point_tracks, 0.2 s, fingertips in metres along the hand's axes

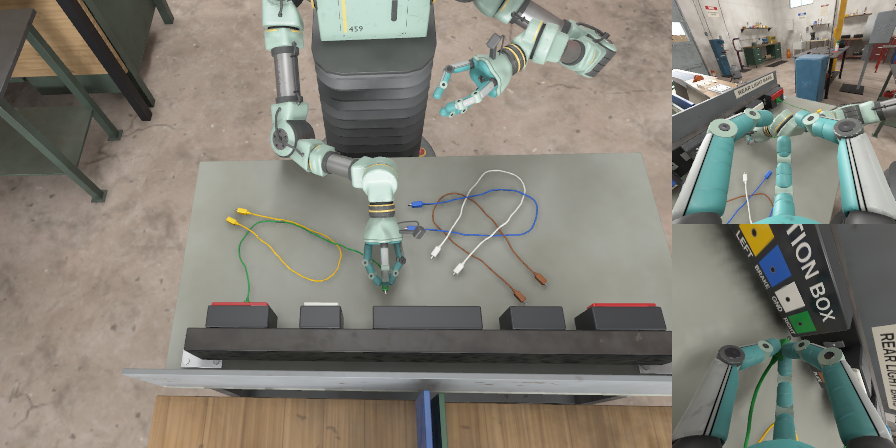R 114 130 1115, 6 99 13, -89 11 -45, 7, tips 0 -13 147, 5 3 143, -12 8 147. L 227 -249 990, -83 56 -6, -56 -83 -4, 29, tips 0 23 146, 20 -11 147, -20 -11 147. Base. Camera 1988, -7 -42 -90
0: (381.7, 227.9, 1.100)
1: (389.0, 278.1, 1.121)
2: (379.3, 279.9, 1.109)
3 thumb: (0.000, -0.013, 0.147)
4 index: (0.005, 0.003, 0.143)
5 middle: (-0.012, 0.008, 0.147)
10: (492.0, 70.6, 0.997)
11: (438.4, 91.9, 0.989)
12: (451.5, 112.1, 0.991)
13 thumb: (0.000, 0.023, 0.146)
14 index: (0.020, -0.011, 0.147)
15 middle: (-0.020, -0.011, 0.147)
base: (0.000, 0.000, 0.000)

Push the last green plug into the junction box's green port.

0: (384.3, 232.0, 1.099)
1: (388.2, 282.8, 1.118)
2: (380.8, 283.9, 1.109)
3 thumb: (0.000, -0.008, 0.145)
4 index: (0.008, 0.005, 0.144)
5 middle: (-0.007, 0.001, 0.144)
10: (491.8, 70.5, 0.997)
11: (438.1, 91.8, 0.989)
12: (451.4, 112.1, 0.991)
14 index: (0.020, -0.011, 0.146)
15 middle: (-0.020, -0.011, 0.146)
